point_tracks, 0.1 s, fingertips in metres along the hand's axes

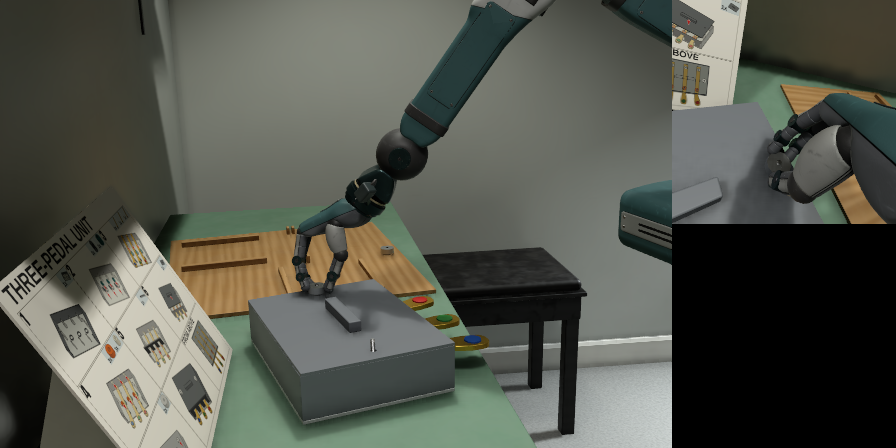R -30 91 1149, -11 99 2, -85 -10 51, 16, tips 8 30 123, 25 59 125, 3 63 125. Base. Camera 1261, -4 -96 -27
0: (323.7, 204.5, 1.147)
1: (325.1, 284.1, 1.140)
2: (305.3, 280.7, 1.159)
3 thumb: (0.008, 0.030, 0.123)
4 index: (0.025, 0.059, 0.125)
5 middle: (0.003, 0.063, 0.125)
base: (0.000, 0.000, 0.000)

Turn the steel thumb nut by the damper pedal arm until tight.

0: (324.6, 204.2, 1.151)
1: (326.8, 283.8, 1.142)
2: (305.0, 280.0, 1.163)
3 thumb: (0.008, 0.027, 0.123)
4 index: (0.025, 0.062, 0.125)
5 middle: (0.002, 0.066, 0.125)
base: (0.000, 0.000, 0.001)
